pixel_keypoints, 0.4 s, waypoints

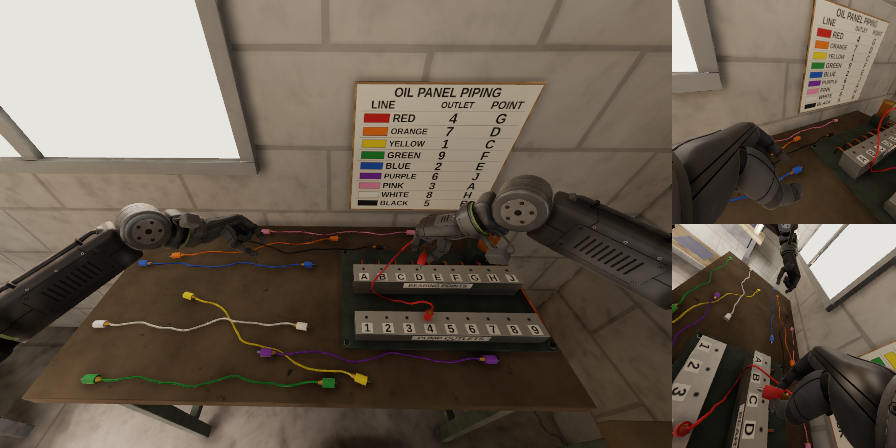R 185 65 512, 1 69 72, -88 -34 33, 5, tips 14 27 104, 14 51 106, 5 38 53, -9 36 47, -19 35 43. L -174 46 536, 67 63 39, -18 65 -74, 17, tips 12 -18 104, 13 -60 106, 5 -37 63, -8 -34 55, -18 -33 50. Base. Head 0 42. Camera 571, 0 -74 -67

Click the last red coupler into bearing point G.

R659511488635547532627544523t502505499i500495499m500499502r500499502l501500501 L374477500418537505423523496t500499500i500500500m500500500r500500500l500499500 B500500500
